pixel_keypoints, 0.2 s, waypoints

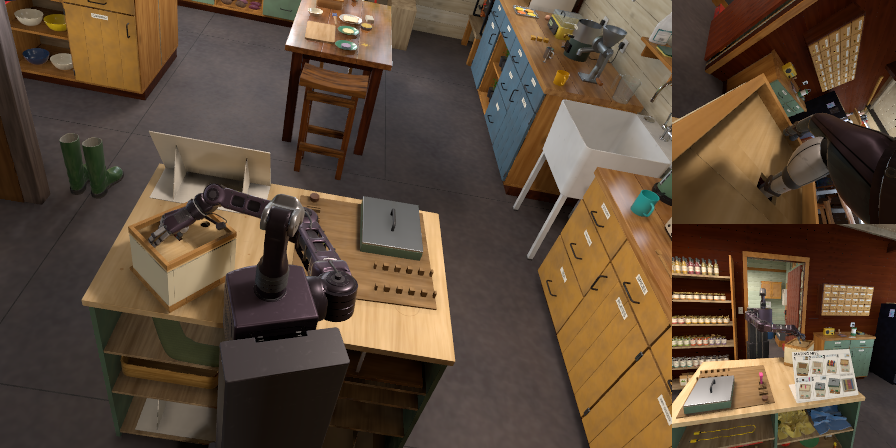R -492 44 1553, -54 54 64, -64 22 -73, 73, tips 14 4 107, 20 89 104, 5 90 105, -8 34 56, -17 33 50. Base. Camera 1327, 17 -74 -65

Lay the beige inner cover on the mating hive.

R347490500347515502317529499t499463484i498513493m501525489l499500500 B500500500
